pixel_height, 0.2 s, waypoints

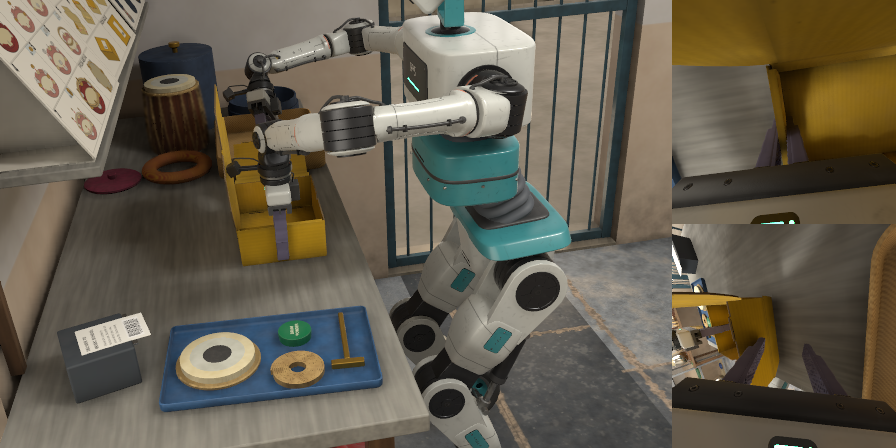R -212 717 1753, 10 74 -67, 14 66 74, 66. L -163 781 1398, -1 100 -1, -15 1 99, 9. Base. Camera 803, -3 46 89, 100 6 0

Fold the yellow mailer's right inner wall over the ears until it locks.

R269162096484481516501 L283254012501500499491 B500500500
